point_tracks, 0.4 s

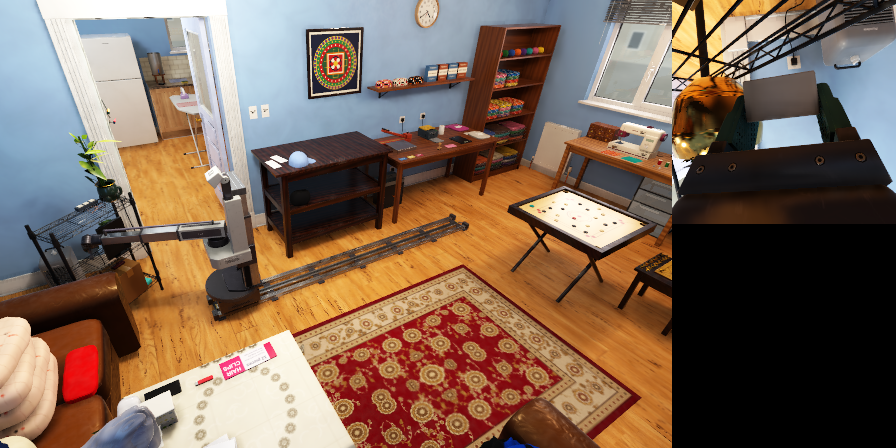R -1800 176 2650, -41 32 85, -79 33 -51, 62. Base. Camera 1664, 0 -84 -54
0: (87.9, 242.4, 2.548)
1: (97.1, 244.9, 2.671)
2: (84.4, 249.0, 2.630)
base: (0.000, 0.000, 0.000)

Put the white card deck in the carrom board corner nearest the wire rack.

0: (87.5, 241.7, 2.543)
1: (96.0, 244.6, 2.663)
2: (84.7, 248.4, 2.626)
